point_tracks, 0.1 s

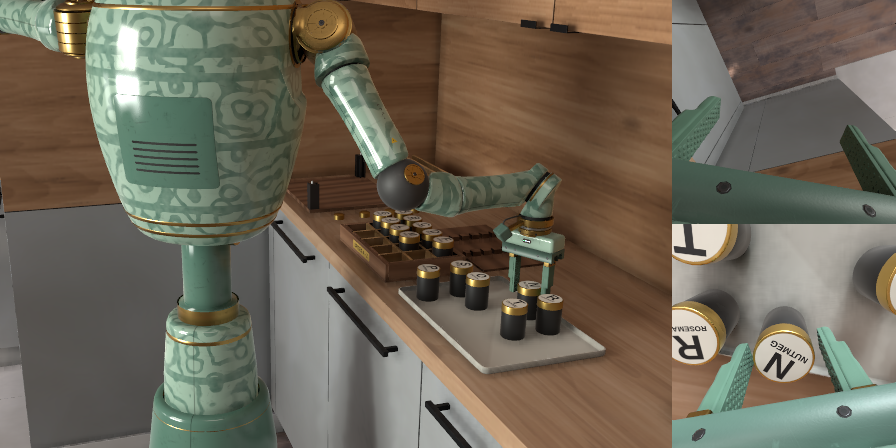R 382 130 1649, -1 96 29, -71 -21 67, 59. L -533 -333 2078, -1 95 30, -98 -7 19, 110. Base. Camera 674, 1 -95 -30
0: (533.3, 230.7, 1.614)
1: (546.5, 294.1, 1.622)
2: (511.6, 283.6, 1.675)
10: (117.2, 39.9, 2.042)
11: (96.3, 88.2, 2.090)
12: (145.0, 90.2, 2.065)
base: (0.000, 0.000, 0.000)

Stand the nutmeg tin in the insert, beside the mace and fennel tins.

0: (533.3, 230.8, 1.614)
1: (542.0, 292.9, 1.629)
2: (515.7, 285.0, 1.669)
10: (117.1, 40.0, 2.042)
11: (96.3, 88.2, 2.091)
12: (144.9, 90.2, 2.066)
